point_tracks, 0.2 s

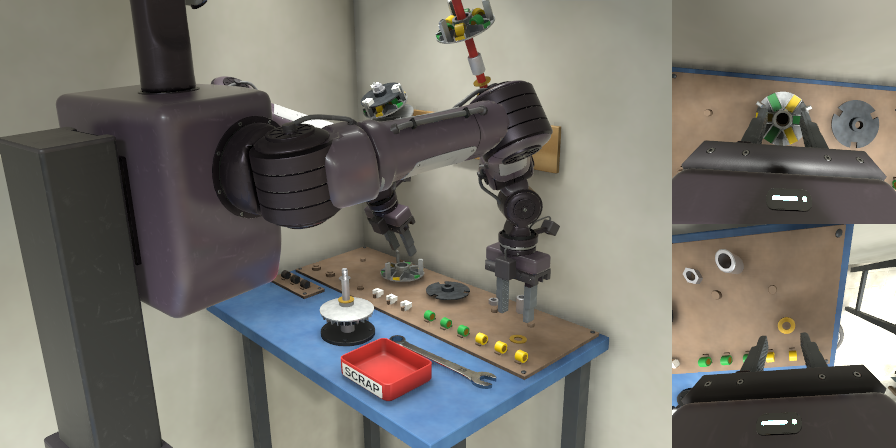R 336 161 1229, 5 95 31, 62 21 -76, 46. L 157 54 1544, 38 76 52, 61 22 -76, 46. Base. Camera 1472, -5 -95 -31
0: (516.7, 249.2, 1.192)
1: (500.3, 303.9, 1.254)
2: (529.7, 315.0, 1.204)
10: (384.4, 206.4, 1.481)
11: (411.8, 249.5, 1.519)
12: (392.2, 242.7, 1.569)
base: (0.000, 0.000, 0.000)

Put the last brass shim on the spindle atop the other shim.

0: (521.9, 259.7, 1.196)
1: (505.2, 313.8, 1.258)
2: (534.7, 325.2, 1.208)
10: (384.3, 206.5, 1.482)
11: (411.7, 249.6, 1.519)
12: (392.1, 242.8, 1.570)
